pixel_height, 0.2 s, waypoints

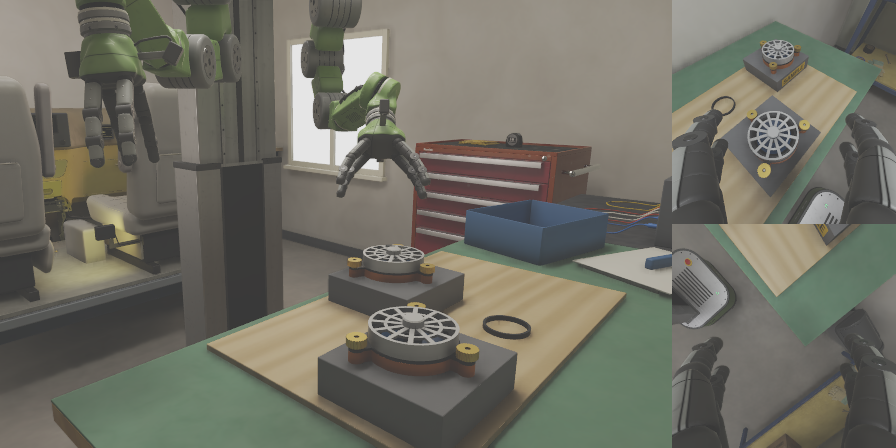R -273 67 658, 13 99 -9, 17 -11 -98, 126, tips 18 -74 147, 18 74 147, -18 74 147, -18 -74 147. L 85 141 889, -3 64 -77, -100 0 4, 126, tips 18 74 146, 18 -75 147, -18 -74 147, -18 75 146. Base. Camera 351, 0 23 97, 100 -1 0

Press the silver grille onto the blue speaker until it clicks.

R127154284r500500500 L380184210500500500500t500500500i500500500m500499500r500500500 B500500500
